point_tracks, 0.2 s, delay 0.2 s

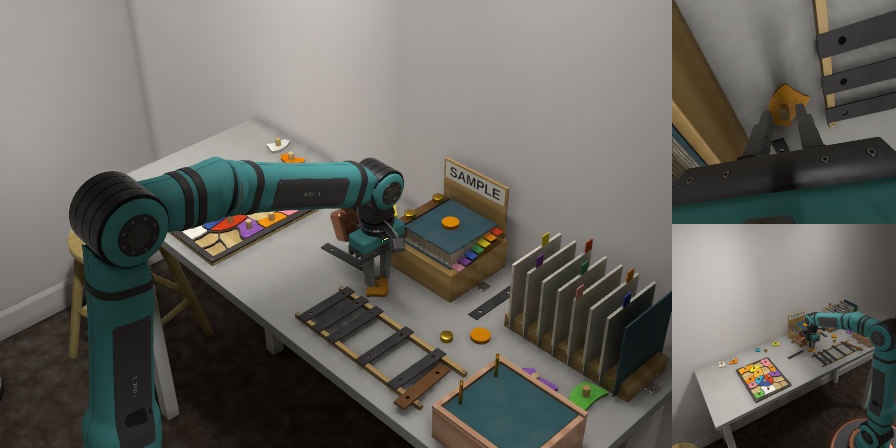R 85 106 1877, 4 81 58, -77 39 -50, 30. Base. Camera 1212, -4 -81 -58
0: (375.8, 227.3, 1.807)
1: (385.6, 269.9, 1.890)
2: (367.0, 280.2, 1.864)
base: (0.000, 0.000, 0.000)

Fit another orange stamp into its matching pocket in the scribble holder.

0: (375.6, 230.0, 1.810)
1: (380.3, 275.2, 1.885)
2: (372.8, 279.5, 1.875)
